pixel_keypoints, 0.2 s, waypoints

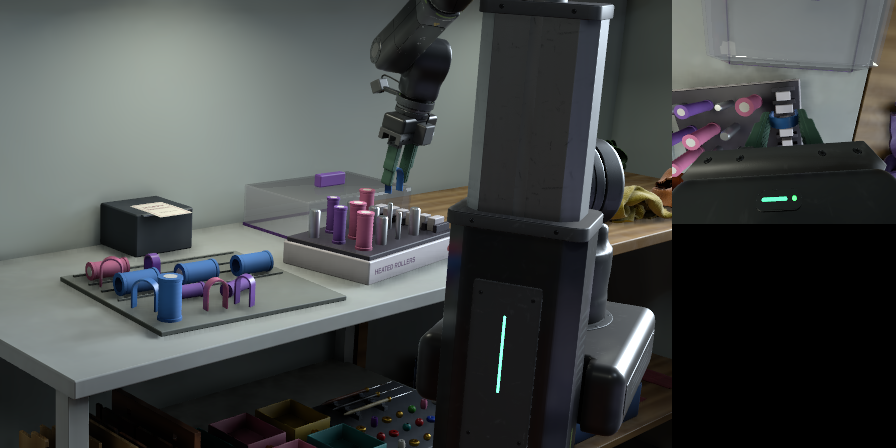R 108 -86 2024, -22 91 34, 60 -15 79, 39. Base. Camera 514, 6 -97 -23

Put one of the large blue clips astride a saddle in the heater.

R573355503554448511560446496 B500500500
